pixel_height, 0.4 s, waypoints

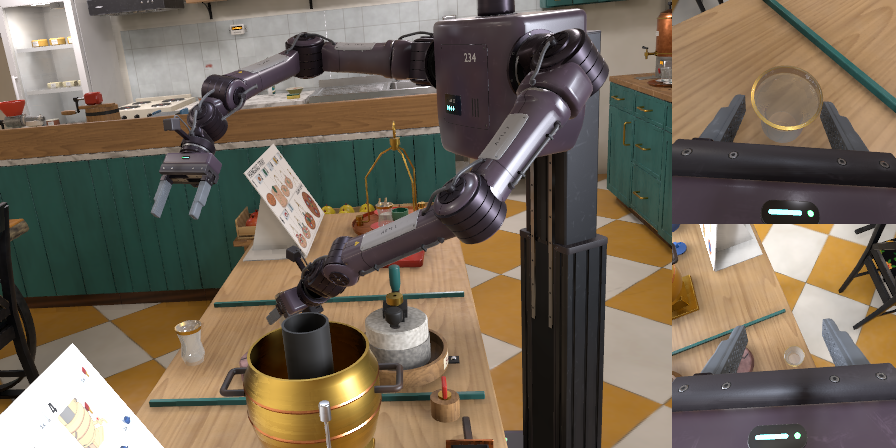R -343 325 1203, -28 71 -65, -92 0 40, 80. L -165 610 1312, -50 61 61, 78 0 63, 80. Base. Camera 651, -3 30 95, 100 10 0

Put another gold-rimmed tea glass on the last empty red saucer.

R175210326500500500500 L287311042500500499460 B500500500
